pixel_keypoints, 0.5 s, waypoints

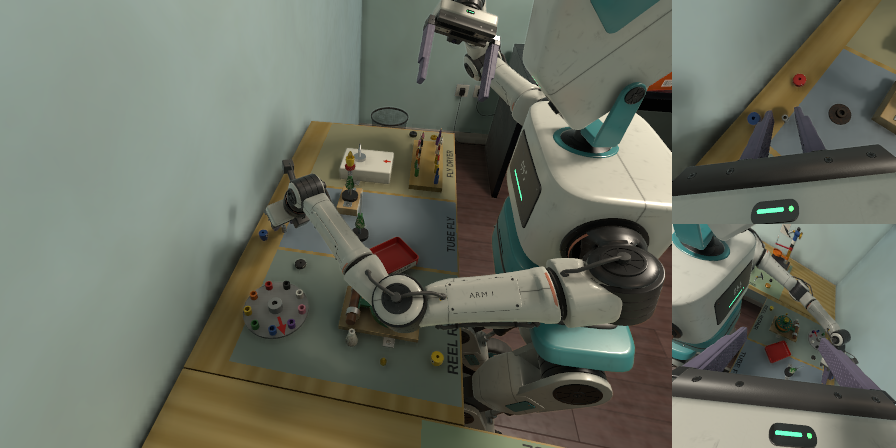R 243 -288 785, -20 97 -12, -96 -22 -15, 128. L -141 -5 1013, -31 24 92, 84 -39 39, 37. Base. Camera 729, -2 -73 -69

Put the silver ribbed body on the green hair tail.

R624214500 L456485516452499508442504520
